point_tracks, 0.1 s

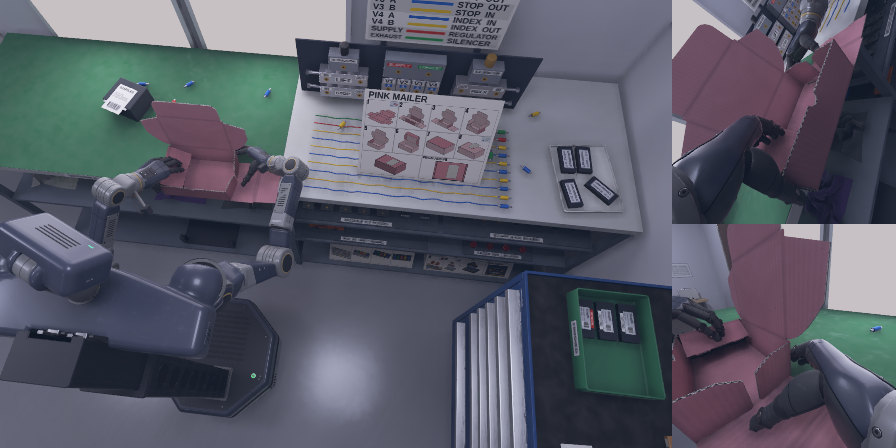R -332 -194 1460, -72 40 57, -41 -91 11, 96, tips 30 -12 122, 21 106 124, 4 107 125, -12 107 121, -28 105 102. L -560 -149 1407, -3 6 100, -70 71 -6, 91, tips 15 5 125, 21 -100 126, 3 -103 125, -13 -99 122, -28 -99 105. Base. Camera 2140, -1 -38 -92
0: (261.0, 150.2, 1.392)
1: (245.9, 182.1, 1.454)
2: (233.1, 152.4, 1.467)
3: (0.030, -0.012, 0.122)
4: (0.021, 0.106, 0.124)
5: (0.004, 0.107, 0.125)
6: (-0.012, 0.107, 0.121)
7: (-0.028, 0.105, 0.102)
10: (153.5, 172.1, 1.288)
11: (156.0, 190.2, 1.404)
12: (180.1, 166.8, 1.411)
13: (0.015, 0.005, 0.125)
14: (0.021, -0.100, 0.126)
15: (0.003, -0.103, 0.125)
16: (-0.013, -0.099, 0.122)
17: (-0.028, -0.099, 0.105)
base: (0.000, 0.000, 0.000)

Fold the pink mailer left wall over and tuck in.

0: (260.9, 151.7, 1.398)
1: (246.2, 183.2, 1.462)
2: (233.2, 153.5, 1.473)
3: (0.013, -0.008, 0.123)
4: (0.022, 0.111, 0.121)
6: (-0.013, 0.107, 0.122)
7: (-0.028, 0.104, 0.102)
10: (150.0, 169.2, 1.294)
11: (154.6, 186.0, 1.411)
12: (177.8, 169.4, 1.416)
13: (0.015, -0.006, 0.128)
14: (0.021, -0.093, 0.127)
15: (0.004, -0.098, 0.126)
16: (-0.013, -0.096, 0.122)
17: (-0.028, -0.096, 0.106)
